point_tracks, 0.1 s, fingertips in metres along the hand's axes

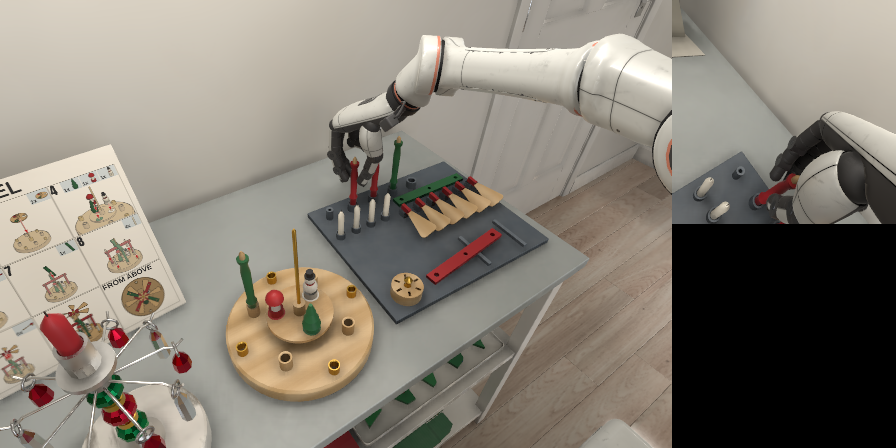R 39 -104 892, -1 73 68, -80 -41 44, 16, tips 22 48 176, 34 85 178, 9 85 178, -14 57 94, -30 55 85. Base. Camera 644, 1 -73 -68
0: (356.1, 122.0, 0.810)
1: (360.8, 176.4, 0.884)
2: (346.9, 170.2, 0.900)
3 thumb: (0.022, 0.048, 0.176)
4 index: (0.034, 0.085, 0.178)
5 middle: (0.009, 0.085, 0.178)
6 ring: (-0.014, 0.057, 0.094)
7 little: (-0.030, 0.055, 0.085)
base: (0.000, 0.000, 0.000)

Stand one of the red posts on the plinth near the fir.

0: (356.1, 122.0, 0.810)
1: (359.2, 175.6, 0.886)
2: (348.6, 170.9, 0.898)
3 thumb: (0.021, 0.051, 0.176)
4 index: (0.034, 0.079, 0.178)
5 middle: (0.009, 0.080, 0.178)
